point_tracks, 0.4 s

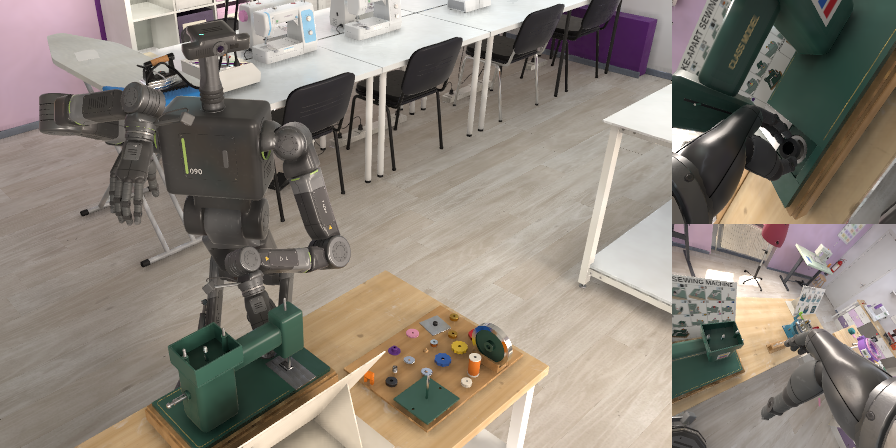R -410 -40 1498, 1 85 53, -16 52 -84, 96, tips 15 -12 123, 21 106 124, 4 106 125, -13 107 122, -28 104 102. L -180 308 1784, 17 80 57, -34 -49 80, 28, tips 15 -24 124, 24 -67 126, 6 -67 125, -10 -43 56, -22 -42 51. Base. Camera 1280, -1 -85 -52
0: (135.3, 153.8, 1.435)
1: (154.4, 191.2, 1.547)
2: (133.6, 218.1, 1.449)
3: (0.015, -0.012, 0.123)
4: (0.021, 0.106, 0.124)
5: (0.004, 0.106, 0.125)
6: (-0.013, 0.107, 0.122)
7: (-0.028, 0.104, 0.102)
10: (253.6, 308.9, 1.716)
11: (262.4, 337.4, 1.804)
12: (267.3, 349.4, 1.765)
13: (0.015, -0.024, 0.124)
14: (0.024, -0.067, 0.126)
15: (0.006, -0.067, 0.125)
16: (-0.010, -0.043, 0.056)
17: (-0.022, -0.042, 0.051)
base: (0.000, 0.000, 0.000)

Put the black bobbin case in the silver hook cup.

10: (254.4, 311.0, 1.718)
11: (263.8, 341.1, 1.800)
12: (267.3, 349.5, 1.773)
13: (0.016, -0.037, 0.121)
14: (0.023, -0.060, 0.123)
15: (0.006, -0.061, 0.123)
16: (-0.010, -0.042, 0.056)
17: (-0.021, -0.042, 0.050)
